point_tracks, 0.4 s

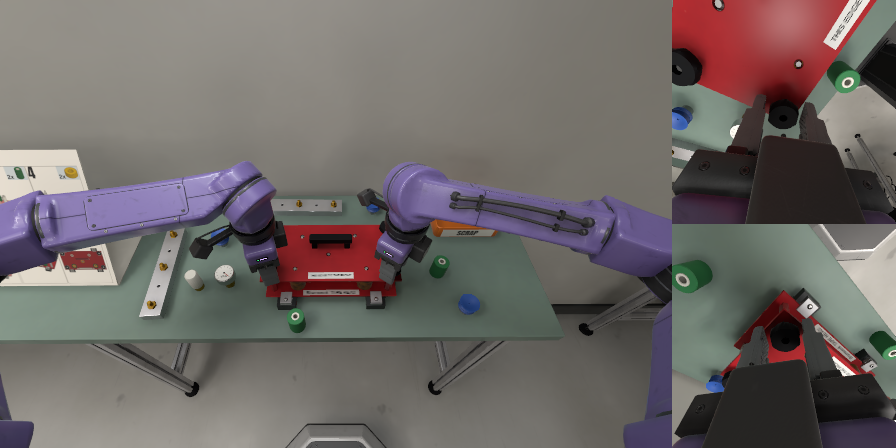R 112 84 603, 0 62 78, -59 63 -50, 41. L -131 87 602, 0 62 78, 31 74 -59, 41. Base. Head 0 52. Camera 637, 0 -62 -78
0: (403.4, 229.0, 0.509)
1: (400.2, 255.6, 0.618)
2: (384.7, 277.4, 0.587)
10: (254.9, 230.3, 0.508)
11: (270.5, 280.8, 0.584)
12: (264.9, 254.9, 0.620)
base: (0.000, 0.000, 0.000)
head: (0.000, 0.901)

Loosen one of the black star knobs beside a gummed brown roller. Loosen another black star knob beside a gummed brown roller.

0: (403.4, 229.3, 0.508)
1: (406.7, 262.3, 0.608)
2: (378.3, 270.8, 0.596)
10: (254.8, 230.1, 0.508)
11: (260.6, 280.8, 0.583)
12: (273.9, 254.8, 0.619)
head: (-0.003, 0.900)
